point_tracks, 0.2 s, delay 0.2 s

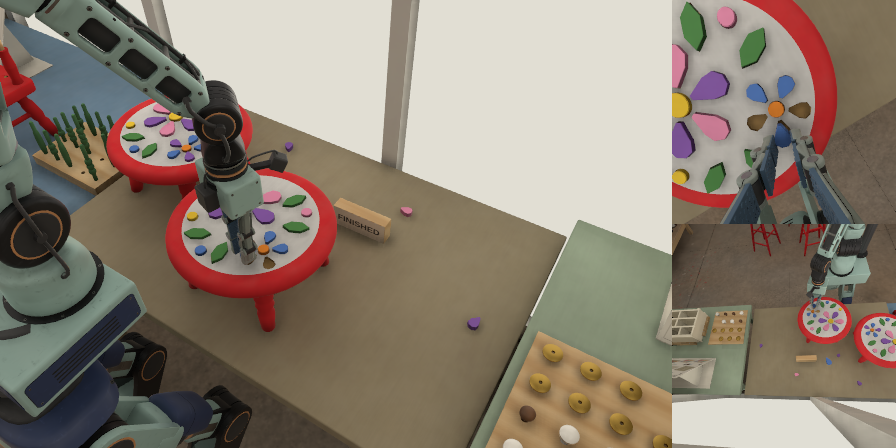R -161 41 954, 1 69 73, 63 56 -53, 19. Base. Camera 917, -1 -69 -73
0: (231.7, 196.5, 0.866)
1: (235.7, 239.9, 0.964)
2: (248.0, 253.2, 0.943)
base: (0.000, 0.000, 0.000)

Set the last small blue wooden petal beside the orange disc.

0: (233.3, 201.4, 0.874)
1: (240.0, 247.2, 0.966)
2: (246.2, 254.0, 0.956)
